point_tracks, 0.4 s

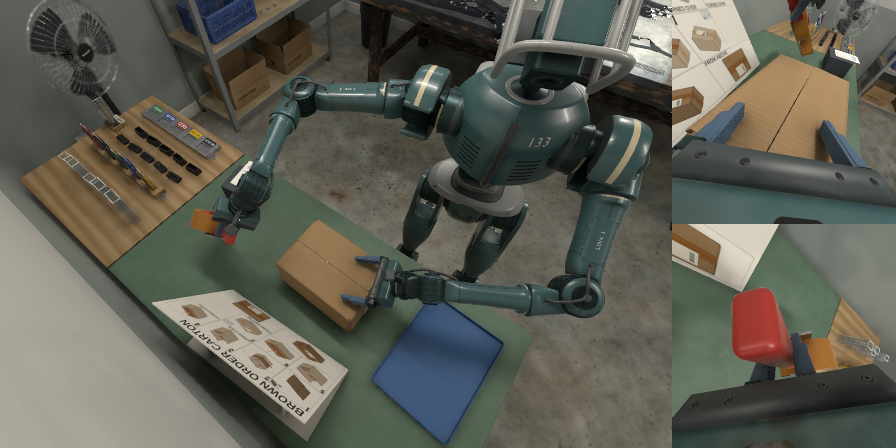R -306 27 911, -54 55 64, -84 -26 -48, 22. L 47 144 885, -84 -3 54, 35 -80 48, 105. Base. Camera 1830, -3 -52 -85
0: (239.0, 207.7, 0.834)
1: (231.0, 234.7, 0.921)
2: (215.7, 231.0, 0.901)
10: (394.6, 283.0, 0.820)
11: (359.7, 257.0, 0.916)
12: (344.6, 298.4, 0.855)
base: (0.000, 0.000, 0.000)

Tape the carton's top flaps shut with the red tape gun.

0: (251.1, 193.2, 0.822)
1: (237.7, 226.1, 0.892)
2: (230.7, 222.8, 0.886)
10: (394.3, 284.0, 0.825)
11: (360.2, 258.4, 0.922)
12: (345.2, 299.7, 0.862)
